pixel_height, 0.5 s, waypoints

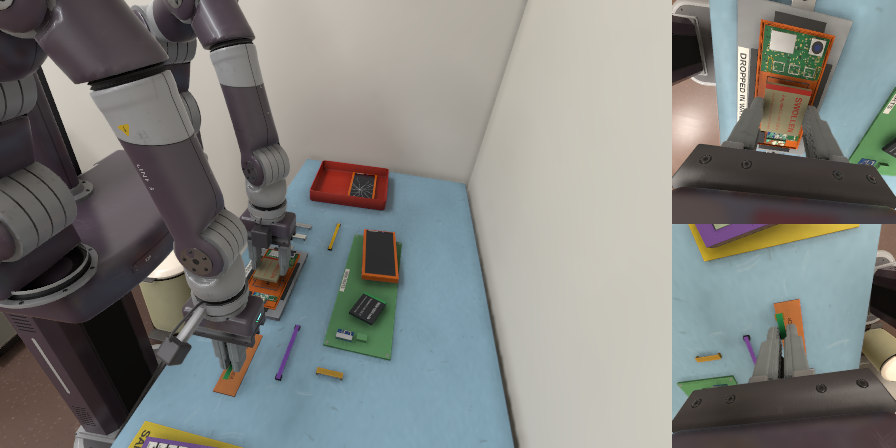R -122 484 322, 1 100 0, -98 1 20, 9. L -100 493 546, 0 100 0, 98 0 -21, 49. Base. Camera 540, 4 57 82, 100 -7 0

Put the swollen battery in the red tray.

R232357057500500500491 L299215072500498500490 B500500500
